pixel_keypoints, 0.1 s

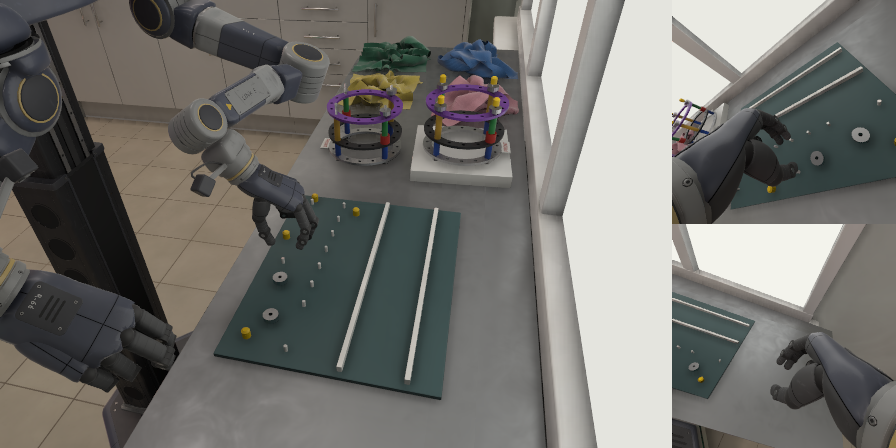R -201 125 521, 15 53 83, 94 17 -29, 32, tips 15 23 125, 24 70 126, 7 70 125, -10 40 66, -21 39 60. L -87 26 870, 4 78 62, -100 -1 8, 36, tips 15 -21 124, 24 -72 125, 6 -72 125, -10 -40 66, -21 -39 59. Base. Camera 641, -4 -79 -62

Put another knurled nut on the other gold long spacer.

R237607500282670501328689499t500500500i500501500m500500500r500500500l500500500 L435458494428544493458544494t500500500i500501500m500500500r500500500l500499499 B500500500
